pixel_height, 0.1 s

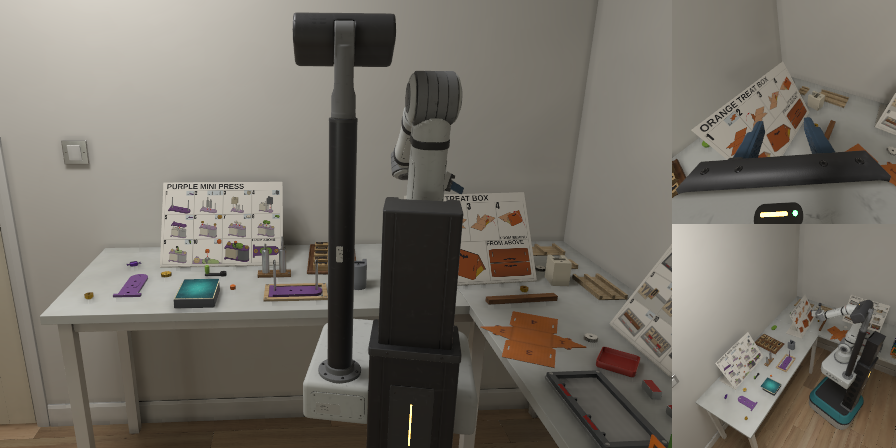R 328 363 1503, 67 42 61, 68 0 -74, 56. Base. Camera 711, 0 30 95, 100 -1 0

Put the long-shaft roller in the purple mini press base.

R425193325492487508500 B500500500
